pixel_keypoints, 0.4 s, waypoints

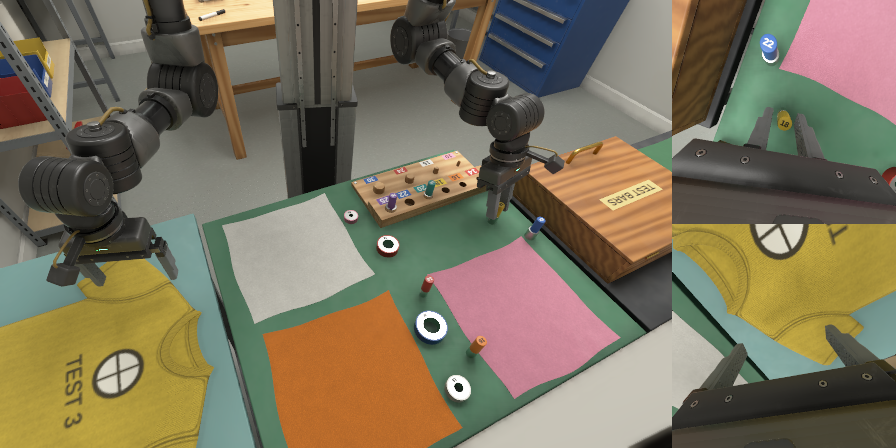R -343 87 606, -2 65 76, -99 8 -10, 110. L 356 -33 777, 13 78 61, -80 44 -40, 31. Base. Camera 1406, 2 -65 -76

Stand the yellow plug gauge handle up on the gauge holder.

R267508500 L669403500654482503664471497 B500500500
